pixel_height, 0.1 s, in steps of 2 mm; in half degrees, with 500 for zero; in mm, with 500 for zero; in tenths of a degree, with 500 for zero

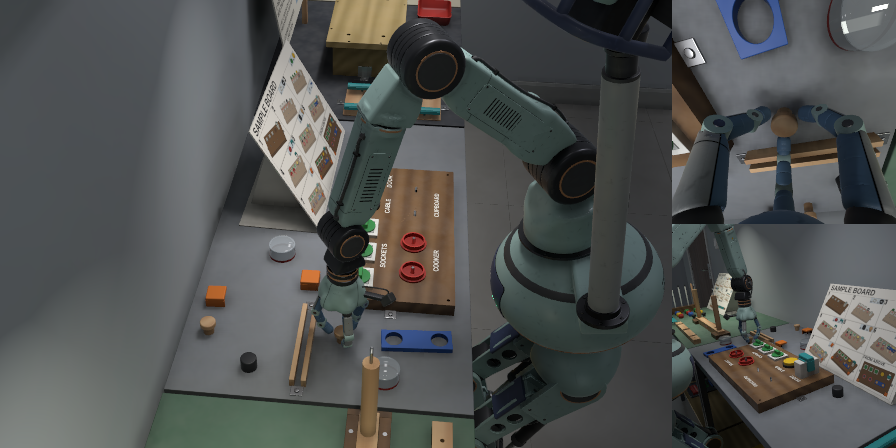R 17 1203 1104, 1 100 1, -74 1 -67, 37, tips 0 -26 147, 24 14 147, -23 13 147. Base. Camera 1982, 0 64 77, 100 0 0

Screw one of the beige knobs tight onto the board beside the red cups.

R341330389500500500490t500506500i495497500m505497500
